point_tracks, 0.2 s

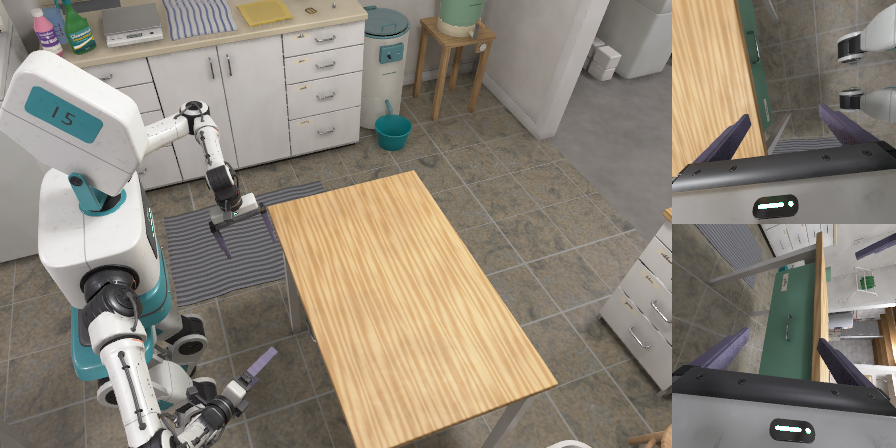R -204 395 1418, 45 -36 82, 45 -70 -55, 128. L -252 63 1514, 20 70 68, -93 36 -10, 128. Base. Camera 2077, 1 -66 -75
0: (235.1, 392.9, 1.320)
1: (251.8, 379.7, 1.459)
2: (271.5, 350.5, 1.377)
10: (236.3, 215.6, 1.432)
11: (226.2, 253.6, 1.507)
12: (273.3, 235.4, 1.521)
base: (0.000, 0.000, 0.000)

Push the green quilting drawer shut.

done
